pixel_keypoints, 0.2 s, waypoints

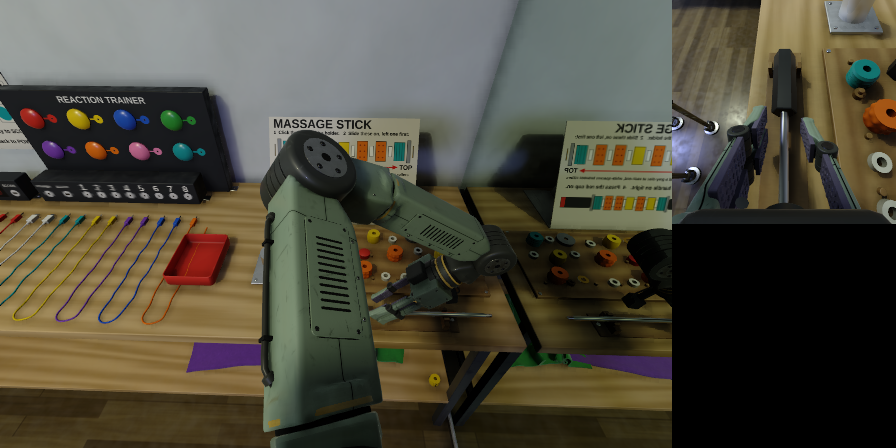R 96 173 678, -71 52 48, 3 -66 75, 35. Base. Head 11 42. Camera 624, 0 -75 -67

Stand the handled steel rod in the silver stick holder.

R590592515544643516542610514 B500500500 E500500
